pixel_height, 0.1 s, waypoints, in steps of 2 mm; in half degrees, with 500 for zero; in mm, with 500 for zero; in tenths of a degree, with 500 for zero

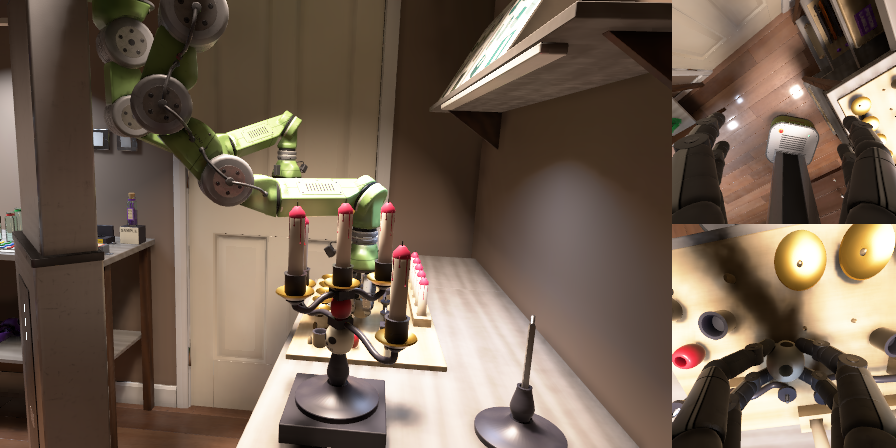R 73 363 1015, 1 100 0, 22 -1 98, 21, tips 18 -17 146, 18 20 146, -18 21 146, -18 -18 146. L -151 205 1461, 0 100 0, 76 0 -65, 126, tips 18 74 147, 18 -74 147, -18 -74 147, -18 74 147. Base. Camera 1217, 1 17 99, 100 -4 0

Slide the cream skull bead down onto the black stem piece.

R366297442499499500486t500504498i500492498m500493498r500507498 L285206506499500500500 B500500500
